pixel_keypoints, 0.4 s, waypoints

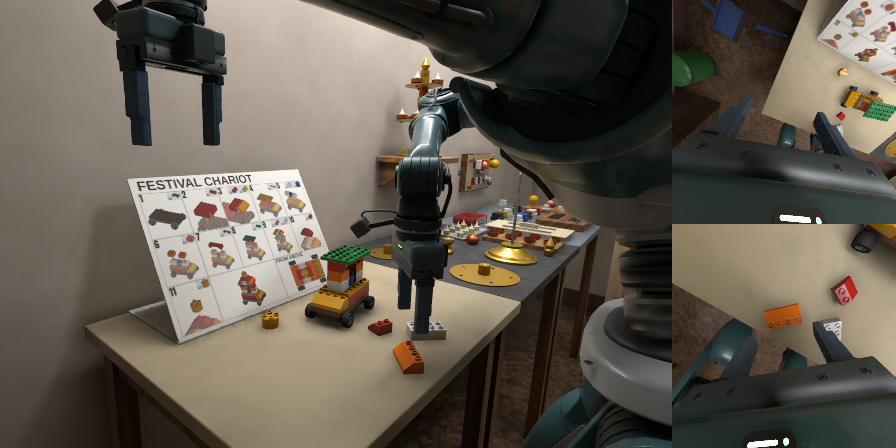R 118 137 628, -2 98 20, -12 -20 97, 77. L -181 -103 470, -3 98 21, 48 -17 86, 88. Base. Camera 346, 3 -98 -21

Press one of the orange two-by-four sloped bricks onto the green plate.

R581535499587669498567629499 L339200500378367500302365500 B500500500
